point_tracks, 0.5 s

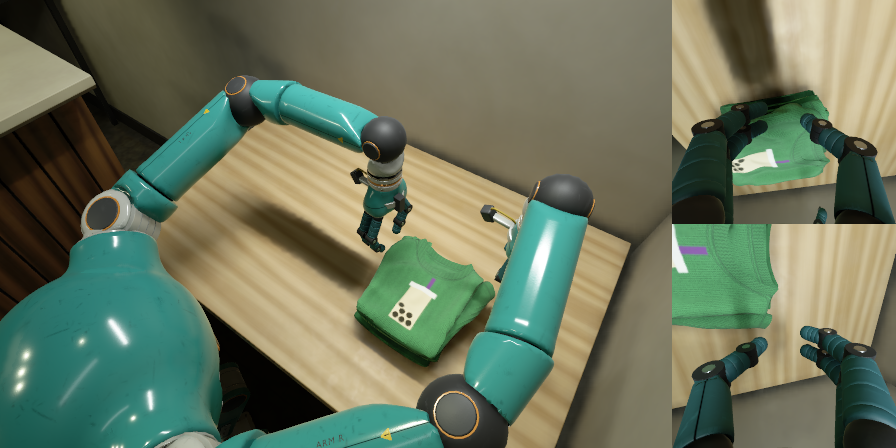R 313 67 735, 11 41 91, 57 -77 28, 36, tips 0 -27 146, 12 26 147, -12 26 146. L 102 22 814, 11 66 74, 77 -53 36, 36, tips 0 27 145, 12 -26 147, -12 -26 147. Base. Camera 1578, -2 -62 -78
0: (530.3, 234.8, 0.626)
1: (501.5, 272.9, 0.727)
2: (515.3, 248.1, 0.743)
3: (0.000, -0.027, 0.146)
4: (0.012, 0.026, 0.147)
5: (-0.012, 0.026, 0.146)
10: (384.3, 190.9, 0.725)
11: (395.8, 226.6, 0.824)
12: (375.6, 241.8, 0.804)
13: (0.000, 0.027, 0.145)
14: (0.012, -0.026, 0.147)
15: (-0.012, -0.026, 0.147)
base: (0.000, 0.000, 0.000)

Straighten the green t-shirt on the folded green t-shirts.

0: (530.3, 234.9, 0.627)
1: (501.5, 272.9, 0.727)
2: (515.3, 248.1, 0.743)
10: (384.4, 191.0, 0.725)
11: (395.9, 226.6, 0.824)
12: (375.6, 241.9, 0.804)
base: (0.029, -0.031, -0.065)
